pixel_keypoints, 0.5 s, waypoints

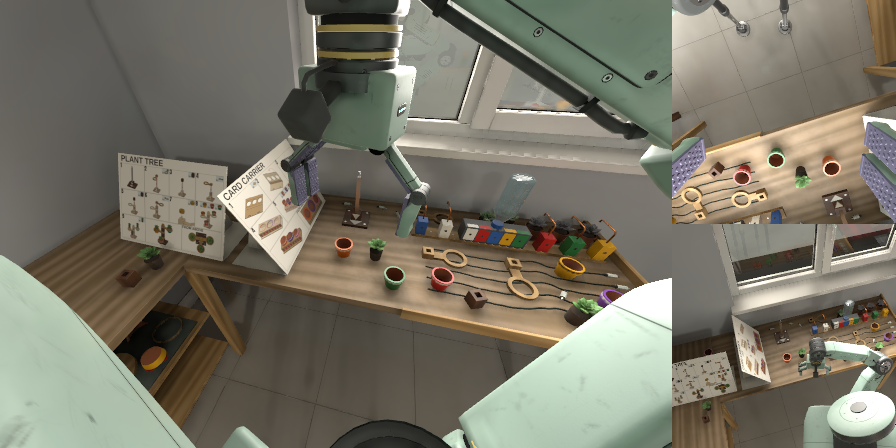R 17 -13 280, 0 77 64, -85 -34 41, 120. Base. Camera 574, 0 -77 -63

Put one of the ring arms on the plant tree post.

R518320515568512510467458509 B614542594
